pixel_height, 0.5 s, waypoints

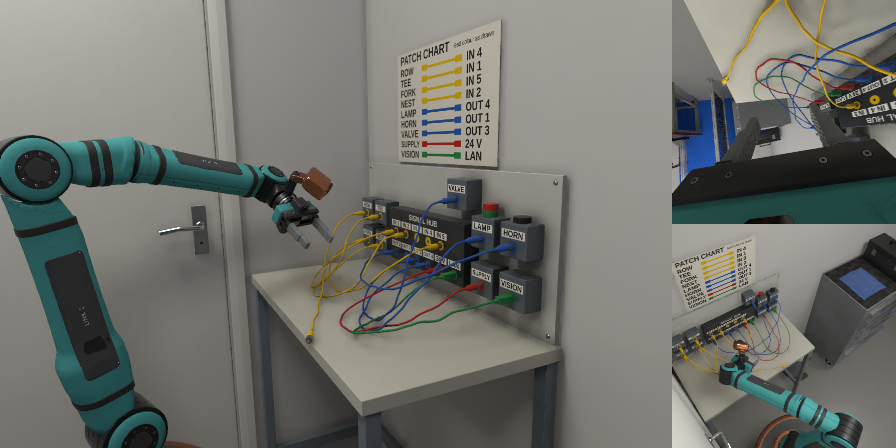R -54 240 1118, 58 58 -57, 70 0 71, 69. Camera 406, -1 18 98, 100 3 0

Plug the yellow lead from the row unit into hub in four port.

R300303068499578500500
